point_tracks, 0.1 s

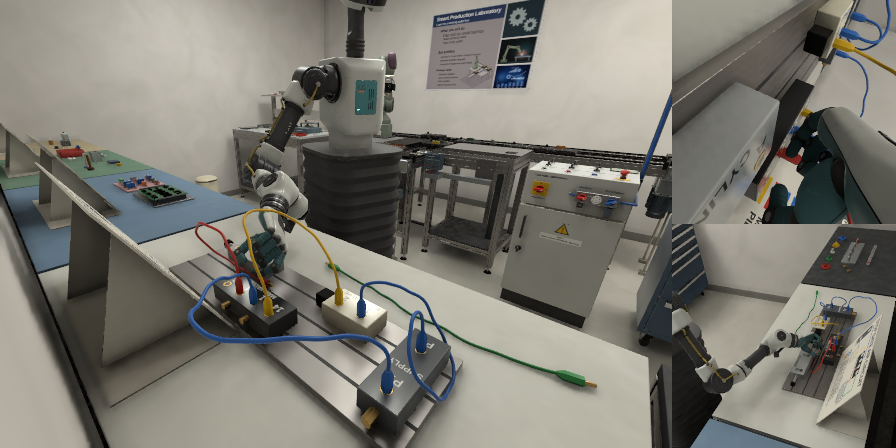R -185 91 629, -65 64 -41, 73 38 -56, 17, tips 17 24 106, 17 70 108, 7 44 74, -10 40 66, -22 39 59. Base. Camera 385, 0 -92 -38
0: (286.0, 229.3, 0.678)
1: (238.7, 263.6, 0.640)
2: (249.1, 272.2, 0.619)
3: (0.017, 0.024, 0.106)
4: (0.017, 0.070, 0.108)
5: (0.007, 0.044, 0.074)
6: (-0.010, 0.040, 0.066)
7: (-0.022, 0.039, 0.059)
base: (0.000, 0.000, 0.000)

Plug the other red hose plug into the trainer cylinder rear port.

0: (286.2, 227.3, 0.677)
1: (239.1, 261.9, 0.641)
2: (249.0, 270.0, 0.620)
3: (0.017, 0.026, 0.106)
4: (0.017, 0.068, 0.108)
5: (0.007, 0.044, 0.073)
6: (-0.010, 0.041, 0.065)
7: (-0.021, 0.039, 0.059)
